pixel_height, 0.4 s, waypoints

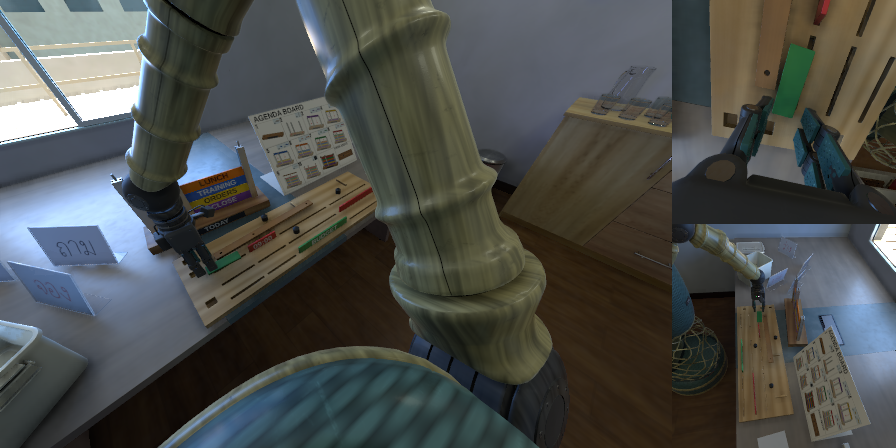R -355 484 359, 0 100 0, 63 0 -78, 40. Camera 545, 0 69 72, 100 0 0

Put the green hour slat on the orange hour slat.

R205266037500501500501
